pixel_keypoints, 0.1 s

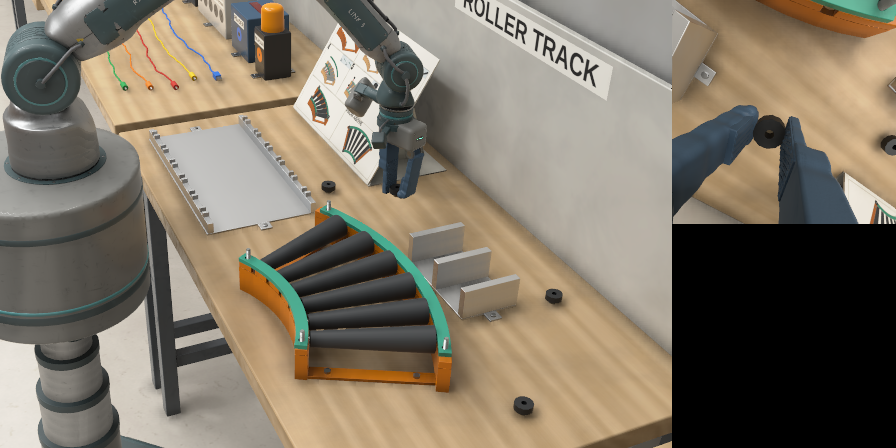R 108 -73 1840, -2 85 53, -71 -38 59, 26. Base. Camera 1838, 3 -85 -52

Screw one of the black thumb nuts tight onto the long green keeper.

R553342488553430493544425483 B500500500
